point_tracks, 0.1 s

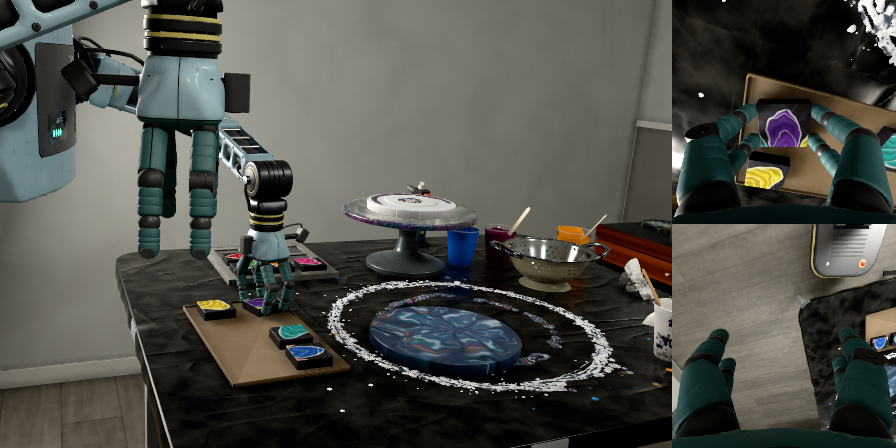R -128 -3 561, -6 97 23, -14 -24 96, 112, tips 19 -66 131, 19 66 131, -19 66 131, -19 -66 131. L -131 137 1215, -6 97 23, 63 21 -75, 54, tips 19 35 131, 19 -35 131, -19 -35 131, -19 35 131. Base. Camera 440, 6 -97 -23
0: (182.0, 72.3, 0.533)
1: (173.5, 240.1, 0.497)
2: (187.0, 203.2, 0.624)
3: (0.019, -0.066, 0.131)
4: (0.019, 0.066, 0.131)
5: (-0.019, 0.066, 0.131)
6: (-0.019, -0.066, 0.131)
10: (265.0, 234.5, 1.188)
11: (274.1, 305.1, 1.188)
12: (251.7, 292.9, 1.243)
13: (0.019, 0.035, 0.131)
14: (0.019, -0.035, 0.131)
15: (-0.019, -0.035, 0.131)
16: (-0.019, 0.035, 0.131)
base: (0.000, 0.000, 0.000)

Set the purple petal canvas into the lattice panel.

0: (181.9, 72.3, 0.533)
1: (173.6, 240.1, 0.497)
2: (187.1, 203.3, 0.624)
10: (265.1, 234.5, 1.188)
11: (271.2, 303.4, 1.195)
12: (254.4, 294.3, 1.236)
13: (0.019, 0.016, 0.127)
14: (0.019, -0.006, 0.124)
15: (-0.019, -0.006, 0.124)
16: (-0.019, 0.006, 0.124)
